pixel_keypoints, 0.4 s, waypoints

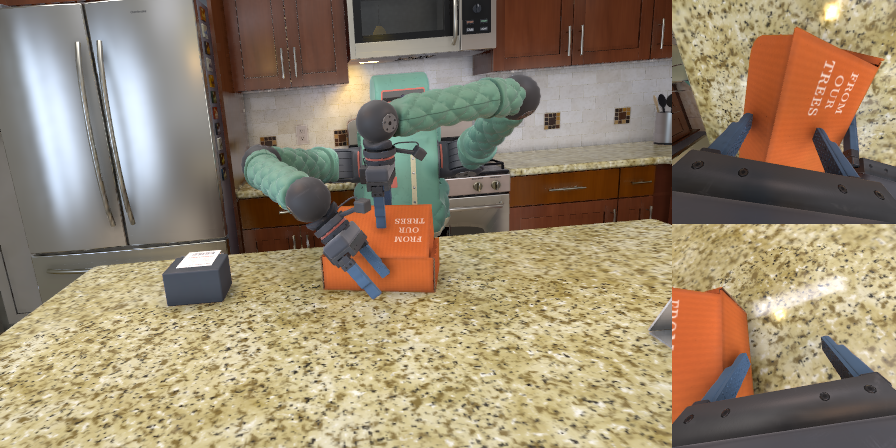R 82 110 940, 65 76 3, -25 25 -93, 100. L 109 -21 1081, 11 92 37, -24 39 -89, 84. Base. Camera 1307, -8 -97 -24

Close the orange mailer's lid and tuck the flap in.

R501513501547566503536601497 L543410499543501499550477495
